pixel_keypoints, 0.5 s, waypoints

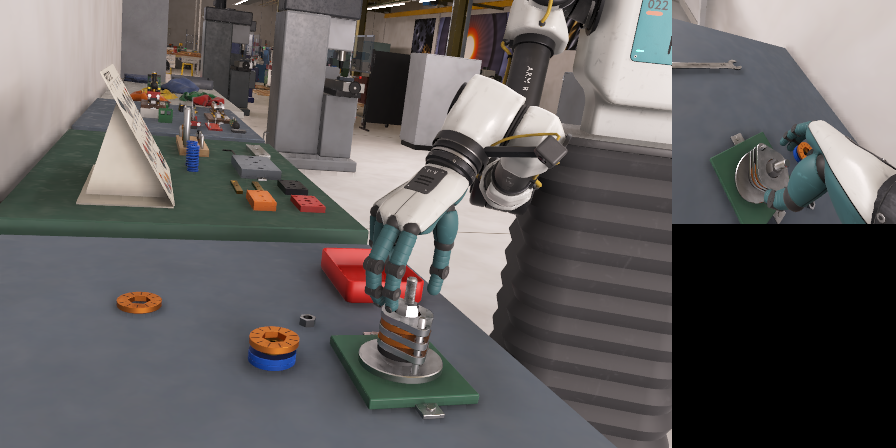R 83 73 695, -12 96 26, -72 10 -68, 67, tips 15 5 124, 24 88 125, 6 88 125, -9 40 66, -21 39 59. Base. Camera 333, 11 -96 -25

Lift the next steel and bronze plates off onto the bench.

R584492514594633515540659512t500500500i500501500m500500500r500500500l500500500 B500500500
